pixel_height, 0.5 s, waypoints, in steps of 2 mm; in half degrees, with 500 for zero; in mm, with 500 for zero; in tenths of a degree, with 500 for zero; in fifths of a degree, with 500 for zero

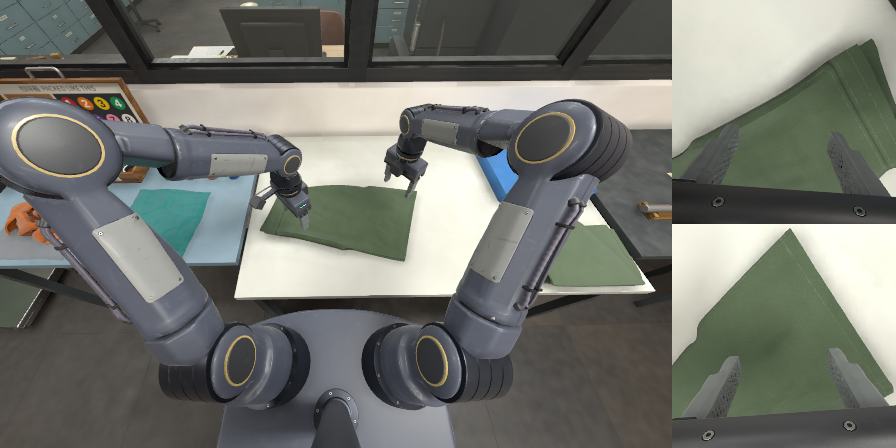R 193 573 499, 0 100 0, 65 0 -76, 75. L -116 573 385, 0 100 0, -65 0 76, 77. Base. Head 0 58. Camera 1473, 0 85 53, 100 0 0

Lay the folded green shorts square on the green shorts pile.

R373176441500459500504 L323221442500459500500 B500500500 E500500
